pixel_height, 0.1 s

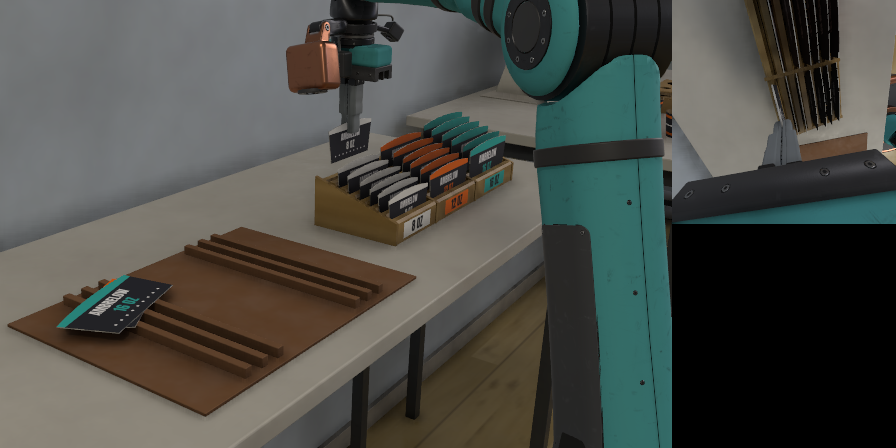R 29 286 1220, 0 100 0, 82 0 -57, 0. Camera 430, 1 34 94, 100 -2 0

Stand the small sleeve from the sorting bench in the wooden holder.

R349136125
